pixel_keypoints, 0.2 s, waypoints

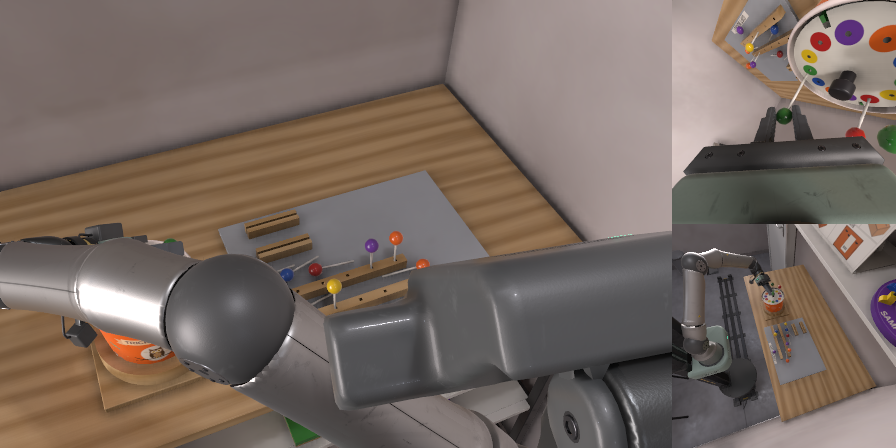R -235 39 931, 58 -8 81, -80 13 58, 23. Camera 944, 3 -67 -74

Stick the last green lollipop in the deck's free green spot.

R256559502335541509326544495
